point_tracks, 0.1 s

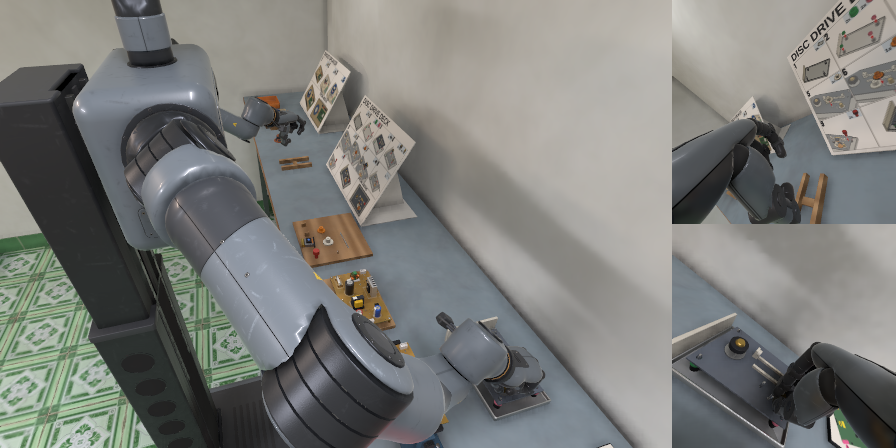R 315 303 717, 8 79 61, 95 -24 18, 0, tips 16 38 123, 24 54 125, 6 53 123, -14 43 57. L -151 -306 1360, 11 56 82, -53 73 -43, 20, tips 17 -21 108, 26 -71 109, 6 -44 74, -13 -40 66. Base. Camera 714, 0 -80 -60
0: (516.7, 346.7, 0.643)
1: (498.4, 386.0, 0.715)
2: (507.7, 382.6, 0.718)
3: (0.016, 0.038, 0.123)
4: (0.024, 0.054, 0.125)
5: (0.006, 0.053, 0.123)
6: (-0.014, 0.043, 0.057)
10: (285.2, 110.0, 1.261)
11: (289.3, 140.7, 1.351)
12: (295.8, 133.6, 1.368)
13: (0.017, -0.021, 0.108)
14: (0.026, -0.071, 0.109)
15: (0.006, -0.044, 0.074)
16: (-0.013, -0.040, 0.066)
base: (0.000, 0.000, 0.000)

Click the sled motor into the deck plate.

0: (515.9, 348.8, 0.647)
1: (497.0, 387.8, 0.718)
2: (506.2, 384.6, 0.722)
3: (0.018, 0.052, 0.119)
4: (0.023, 0.046, 0.122)
5: (0.006, 0.048, 0.121)
6: (-0.013, 0.042, 0.057)
10: (286.4, 110.0, 1.261)
11: (290.2, 140.7, 1.351)
12: (296.8, 133.6, 1.368)
13: (0.017, -0.022, 0.108)
15: (0.006, -0.044, 0.075)
16: (-0.013, -0.041, 0.066)
